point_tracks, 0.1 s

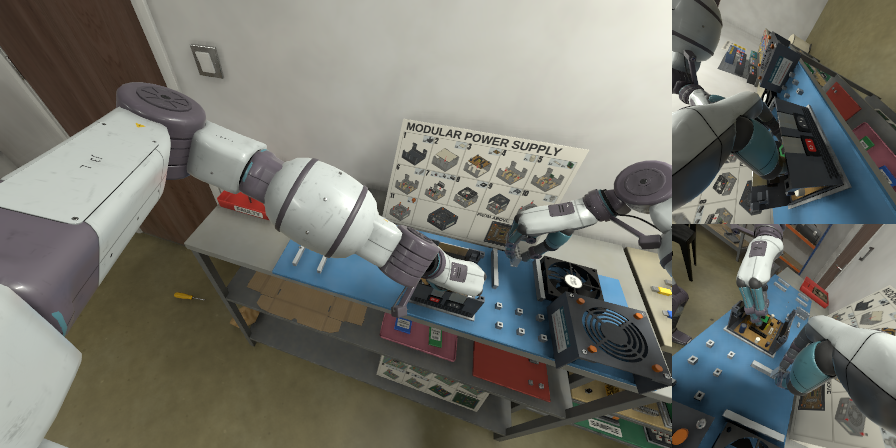R 439 70 692, -1 67 75, -95 -25 21, 0, tips 22 45 153, 24 75 155, 9 56 79. L 268 133 689, 17 19 97, -97 -14 20, 18, tips 21 -31 153, 22 -85 155, 9 -54 93. Base. Head 14 48. Camera 1517, 0 -67 -75
0: (547.0, 218.5, 0.603)
1: (523.7, 253.7, 0.690)
2: (514.7, 251.5, 0.695)
3: (0.022, 0.045, 0.153)
4: (0.024, 0.075, 0.155)
5: (0.009, 0.056, 0.079)
10: (460.8, 278.9, 0.573)
11: (439.9, 277.6, 0.693)
12: (456.8, 280.5, 0.685)
13: (0.021, -0.031, 0.153)
14: (0.022, -0.085, 0.155)
15: (0.009, -0.054, 0.093)
base: (0.000, 0.000, 0.000)
head: (0.250, 0.843)

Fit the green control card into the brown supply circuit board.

0: (547.2, 218.4, 0.602)
1: (523.9, 253.7, 0.690)
2: (514.8, 251.5, 0.694)
3: (0.023, 0.053, 0.151)
4: (0.025, 0.068, 0.153)
10: (460.8, 278.9, 0.573)
11: (442.9, 278.1, 0.691)
12: (453.7, 279.9, 0.686)
13: (0.021, -0.041, 0.153)
14: (0.023, -0.074, 0.155)
